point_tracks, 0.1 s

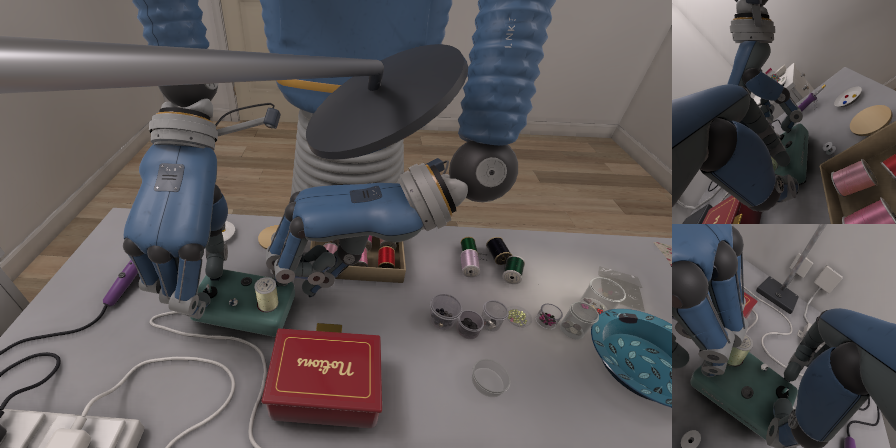R -200 102 578, -2 80 60, -7 59 -80, 17, tips 30 45 175, 31 106 179, 11 70 119, -19 65 106. L -59 86 588, -42 78 47, 91 32 28, 7, tips 27 -51 198, 29 -98 200, 11 -70 120, -18 -64 106. Camera 501, 1 -77 -64
0: (189.8, 227.4, 0.506)
1: (210.1, 280.4, 0.592)
2: (201.8, 297.9, 0.563)
3: (0.030, 0.045, 0.175)
4: (0.031, 0.106, 0.179)
5: (0.011, 0.070, 0.119)
6: (-0.019, 0.065, 0.106)
10: (328.7, 218.0, 0.532)
11: (305.4, 279.8, 0.592)
12: (289.4, 275.0, 0.584)
13: (0.027, -0.051, 0.198)
14: (0.029, -0.098, 0.200)
15: (0.011, -0.070, 0.120)
16: (-0.018, -0.064, 0.106)

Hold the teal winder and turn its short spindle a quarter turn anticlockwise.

0: (189.7, 229.0, 0.508)
1: (209.9, 281.8, 0.594)
2: (202.1, 298.7, 0.565)
3: (0.030, 0.046, 0.175)
4: (0.031, 0.103, 0.178)
5: (0.011, 0.070, 0.118)
6: (-0.019, 0.065, 0.105)
10: (328.3, 219.1, 0.533)
11: (305.5, 280.8, 0.593)
12: (289.7, 276.2, 0.586)
14: (0.028, -0.099, 0.200)
15: (0.011, -0.070, 0.119)
